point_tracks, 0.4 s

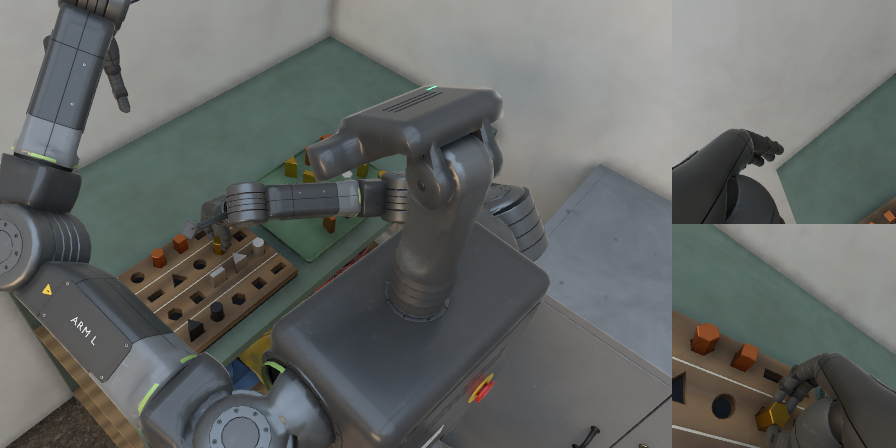R -239 33 1191, -7 66 75, -57 -64 51, 22, tips 15 29 124, 24 67 125, 6 65 125, -10 43 56, -22 42 51. L -348 -207 863, -7 65 75, 69 58 -44, 96, tips 15 12 123, 21 -106 124, 4 -106 125, -13 -107 122, -28 -104 102. Base. Camera 992, 7 -65 -75
0: (214.0, 198.8, 1.101)
1: (224.0, 245.6, 1.181)
2: (214.5, 232.3, 1.202)
3: (0.015, 0.029, 0.124)
4: (0.024, 0.067, 0.125)
5: (0.006, 0.065, 0.125)
6: (-0.010, 0.043, 0.056)
7: (-0.022, 0.042, 0.051)
10: (80.7, 9.4, 0.772)
11: (122.6, 103.2, 0.837)
12: (82.8, 66.6, 0.888)
13: (0.015, 0.012, 0.123)
14: (0.021, -0.106, 0.124)
15: (0.004, -0.106, 0.125)
16: (-0.013, -0.107, 0.122)
17: (-0.028, -0.104, 0.102)
base: (0.000, 0.000, 0.000)

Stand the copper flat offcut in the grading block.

0: (218.1, 184.0, 1.083)
1: (230.4, 233.2, 1.162)
2: (216.1, 218.1, 1.185)
3: (0.015, 0.023, 0.124)
4: (0.024, 0.070, 0.125)
5: (0.006, 0.070, 0.125)
6: (-0.010, 0.041, 0.061)
7: (-0.021, 0.040, 0.056)
10: (80.6, 9.5, 0.772)
11: (122.4, 103.3, 0.837)
12: (82.6, 66.6, 0.888)
